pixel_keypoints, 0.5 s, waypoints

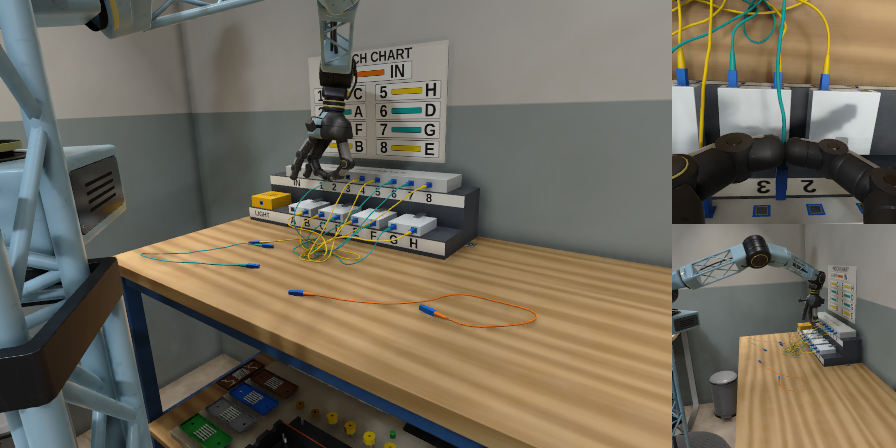R -22 -123 1132, -9 97 24, -78 -21 59, 0, tips 0 -12 158, 30 98 174, 0 10 160, -30 104 172. Base. Camera 347, -4 -96 -28

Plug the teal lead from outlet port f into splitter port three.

R500365494500434491491431496t500517488i500497502m500473480r500490504 B500500500
